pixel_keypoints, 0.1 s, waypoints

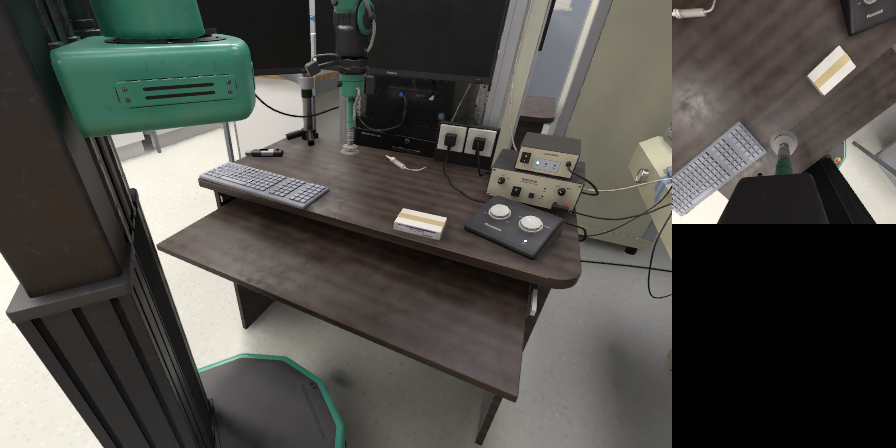R 33 -172 809, -1 85 53, 42 48 -77, 40. Camera 1168, 0 -85 -53

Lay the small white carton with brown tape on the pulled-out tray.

R532336502523406502536419502
